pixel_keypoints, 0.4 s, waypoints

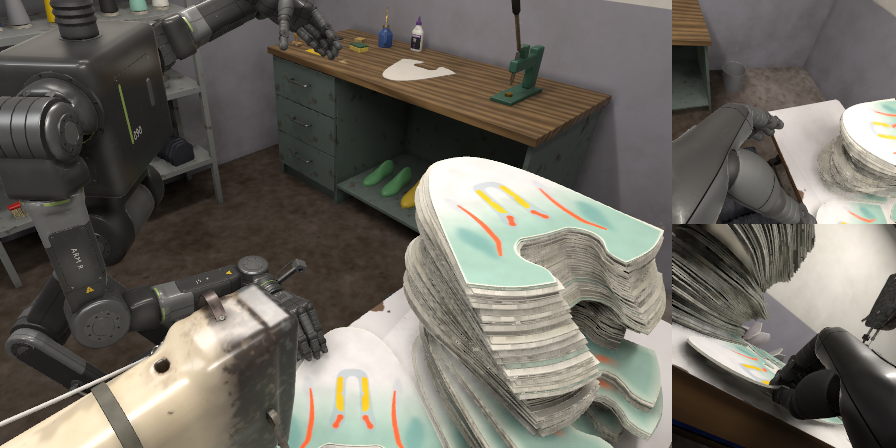R -32 238 896, 49 86 -14, 39 -36 -85, 0, tips 13 42 124, 22 50 125, 3 51 127, -13 47 122, -27 49 110. L -47 -338 883, 33 92 -22, -82 17 -54, 96, tips 15 12 123, 21 -106 124, 4 -106 125, -13 -107 122, -28 -104 102. Camera 735, 1 -82 -58

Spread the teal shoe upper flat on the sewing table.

R459597508481684502484682501t508540477i496476488m503485492r500500500l500501500 L455157500
